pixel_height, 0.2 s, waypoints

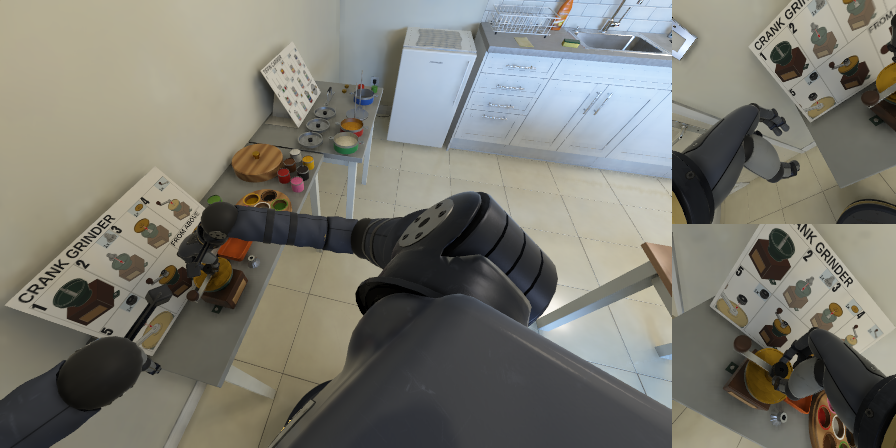R -333 582 319, 0 100 0, -99 0 15, 11, tips 15 28 124, 15 63 125, 6 44 70, -10 40 62, -21 39 56. L -367 531 89, 0 100 0, 97 0 -24, 50, tips 15 -14 124, 24 -79 125, 6 -80 125, -10 -40 66, -21 -39 60. Base. Camera 731, 0 78 62, 100 0 0

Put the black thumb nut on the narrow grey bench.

R205262165500501500489t502518495i503483494m500500497r500500497l500500498 L138363200500501500499t500500500i500500500m501500500r500499500l500500501 B500500500
